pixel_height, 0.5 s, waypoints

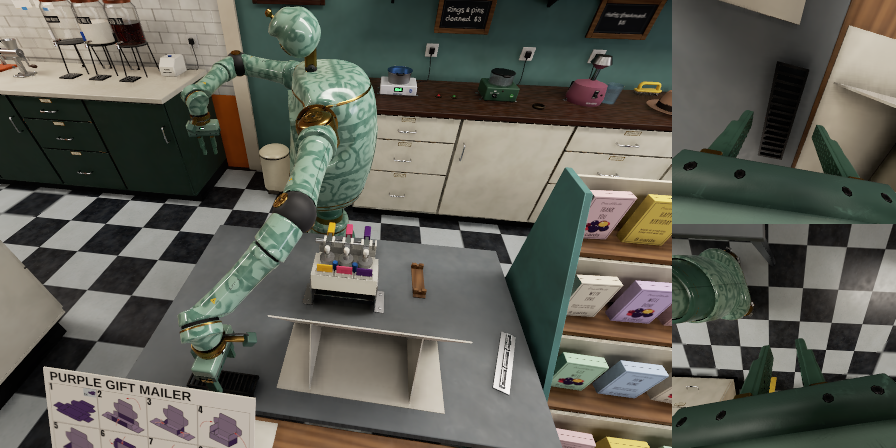R -499 623 1160, 1 100 0, -99 1 -14, 30. L -265 778 353, 0 100 1, -12 1 -99, 76. Base. Camera 858, 0 66 76, 100 -1 0

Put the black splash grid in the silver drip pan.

R209150235 L229379021500501501500 B500500500
